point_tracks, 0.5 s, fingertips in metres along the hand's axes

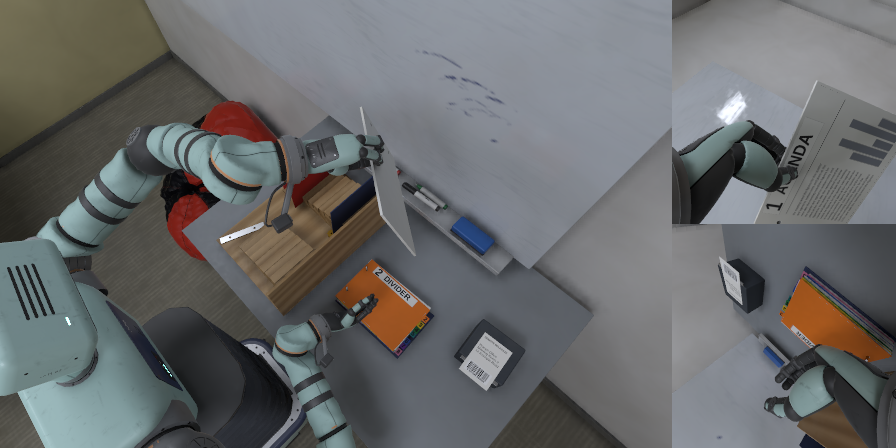R 78 176 930, 70 -67 -23, 47 18 87, 22, tips 13 22 105, 17 56 106, 3 57 105. L 56 -95 605, 62 -1 78, -73 36 58, 0, tips 11 -33 103, 18 -44 104, 3 -45 105. Base. Camera 1872, -8 -45 -89
0: (332.4, 331.5, 0.958)
1: (365.3, 299.4, 0.912)
2: (372.4, 299.8, 0.948)
3 thumb: (0.013, 0.022, 0.105)
4 index: (0.017, 0.056, 0.106)
5 middle: (0.003, 0.057, 0.105)
10: (319.8, 148.5, 0.511)
11: (367.0, 162.5, 0.611)
12: (377.4, 156.4, 0.599)
13 thumb: (0.011, -0.033, 0.103)
14 index: (0.018, -0.044, 0.104)
15 middle: (0.003, -0.045, 0.105)
base: (0.000, 0.000, 0.000)

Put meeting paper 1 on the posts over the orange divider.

0: (357.2, 300.2, 0.946)
1: (374.0, 273.7, 0.854)
2: (388.9, 270.8, 0.878)
5 middle: (0.003, 0.057, 0.106)
10: (319.6, 148.6, 0.511)
11: (366.9, 162.5, 0.610)
12: (377.4, 156.5, 0.598)
13 thumb: (0.013, -0.048, 0.097)
14 index: (0.017, -0.036, 0.101)
15 middle: (0.004, -0.038, 0.102)
